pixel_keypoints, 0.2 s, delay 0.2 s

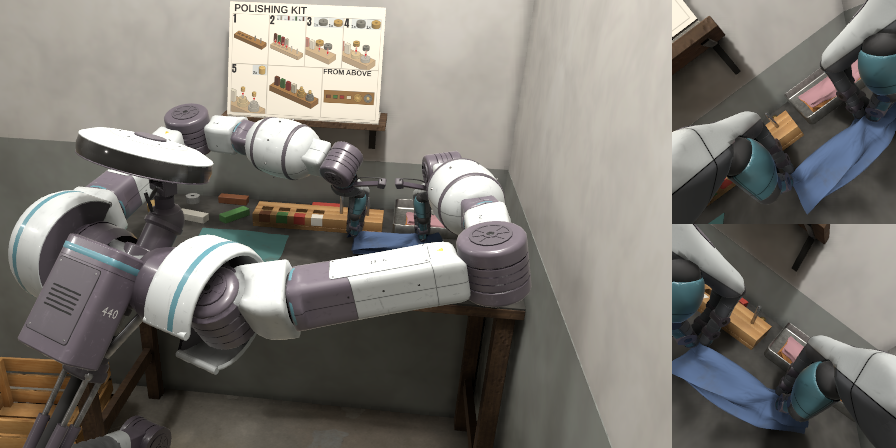R 225 22 1662, -2 90 44, 4 -44 90, 0, tips 20 47 153, 28 65 155, 6 67 153. L 53 10 1678, -2 89 45, -21 44 -88, 0, tips 21 -44 152, 30 -61 154, 5 -57 152. Base. Camera 1582, 3 -90 -43

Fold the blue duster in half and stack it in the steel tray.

R589440489585505491585500491t504524491i500482493m500496499 L520435490518499492519494492t503483494i499514494m501503498 B500500500
